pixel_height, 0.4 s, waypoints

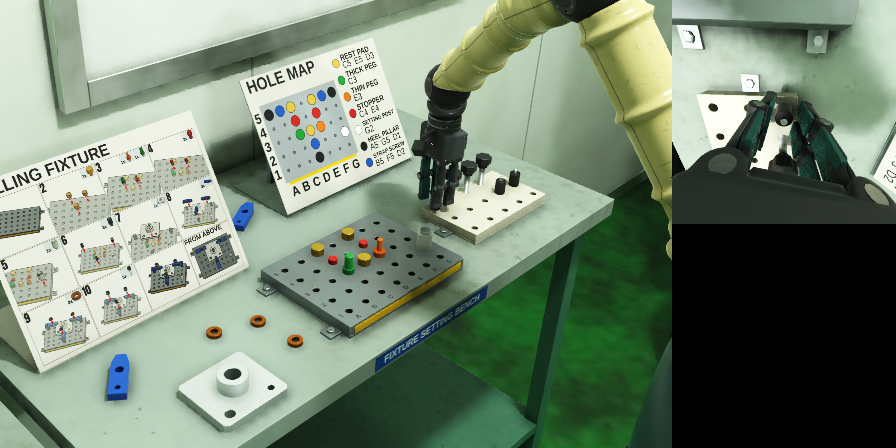R 226 855 1508, -1 100 0, -50 0 87, 30. Camera 913, 2 53 85, 100 -3 0

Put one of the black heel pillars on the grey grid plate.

R435194054500500500500
